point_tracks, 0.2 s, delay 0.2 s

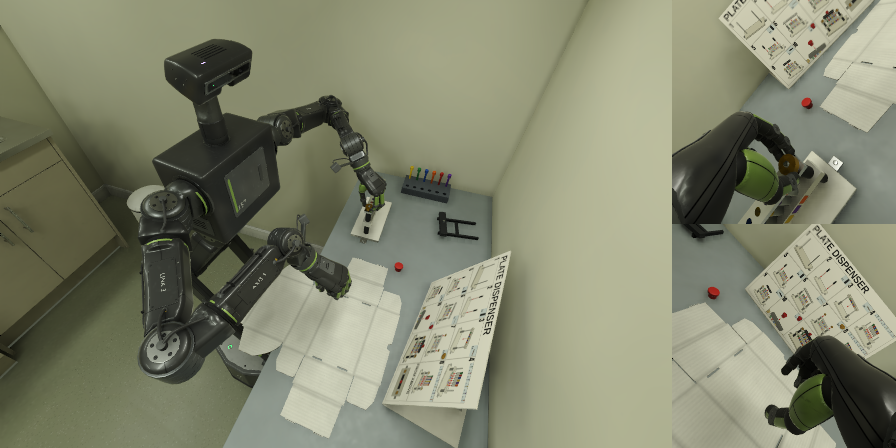R -8 175 839, -1 69 72, 99 9 -7, 28, tips 15 17 124, 15 76 125, 6 43 74, -10 40 66, -21 39 59. L 118 -63 1104, -1 70 72, -75 -48 45, 20, tips 16 -28 124, 24 -62 125, 6 -63 125, -10 -40 59, -21 -40 53. Base. Camera 897, 1 -70 -72
0: (332.3, 261.2, 0.753)
1: (323.2, 287.4, 0.841)
2: (340.8, 289.3, 0.837)
3: (0.015, 0.017, 0.124)
4: (0.015, 0.076, 0.125)
5: (0.006, 0.043, 0.074)
6: (-0.010, 0.040, 0.066)
7: (-0.021, 0.039, 0.059)
10: (371.7, 177.9, 1.017)
11: (363.9, 202.6, 1.113)
12: (372.9, 207.7, 1.095)
13: (0.016, -0.028, 0.124)
14: (0.024, -0.062, 0.125)
15: (0.006, -0.063, 0.125)
16: (-0.010, -0.040, 0.059)
17: (-0.021, -0.040, 0.053)
base: (0.000, 0.000, 0.000)

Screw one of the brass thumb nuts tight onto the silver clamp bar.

0: (332.3, 261.0, 0.753)
1: (323.2, 287.2, 0.841)
2: (340.8, 289.1, 0.837)
3: (0.015, 0.016, 0.124)
4: (0.015, 0.077, 0.125)
10: (371.8, 177.6, 1.017)
11: (366.5, 202.8, 1.111)
12: (370.6, 206.9, 1.097)
13: (0.016, -0.049, 0.117)
14: (0.022, -0.052, 0.122)
15: (0.005, -0.053, 0.121)
16: (-0.010, -0.041, 0.057)
17: (-0.021, -0.041, 0.052)
